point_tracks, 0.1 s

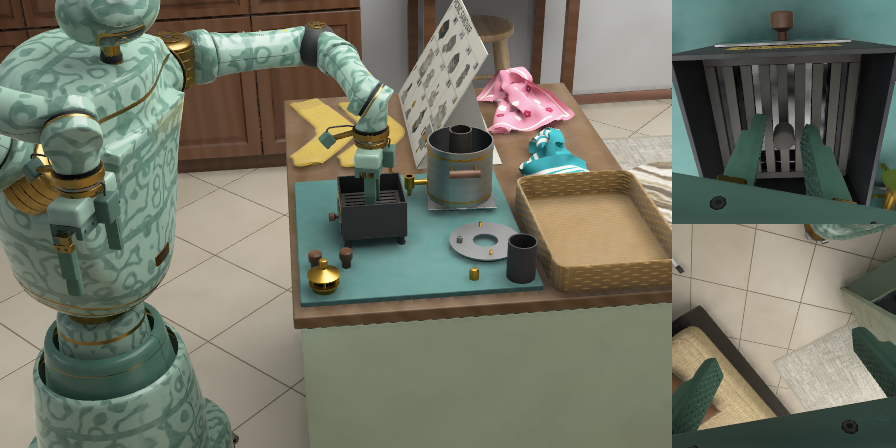R -338 56 1385, 4 86 51, 27 -50 82, 110. L 72 -50 1919, 4 86 51, 20 -51 84, 30. Base. Camera 1024, -4 -86 -51
0: (80.4, 187.7, 1.324)
1: (72.8, 288.0, 1.332)
2: (116.0, 238.7, 1.439)
10: (370.2, 142.2, 1.857)
11: (373.7, 191.2, 1.940)
12: (369.5, 203.8, 1.897)
base: (0.000, 0.000, 0.000)

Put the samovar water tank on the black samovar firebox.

10: (370.2, 139.8, 1.855)
11: (373.8, 189.0, 1.938)
12: (369.5, 201.5, 1.895)
